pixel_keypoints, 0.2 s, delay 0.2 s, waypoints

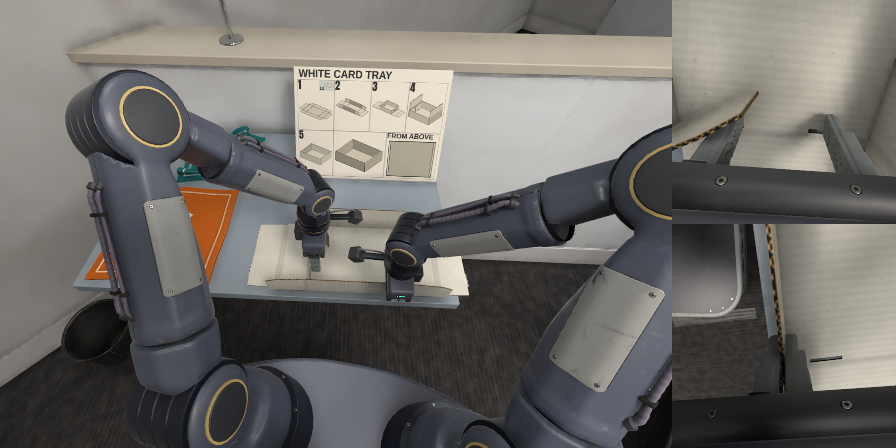R 124 142 700, 0 53 85, 5 -85 53, 2. L -45 72 772, 0 59 81, -5 81 -59, 70. Base. Camera 694, 0 -59 -81

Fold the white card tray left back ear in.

R563560501554598503554588498 L490485524490554515492510518
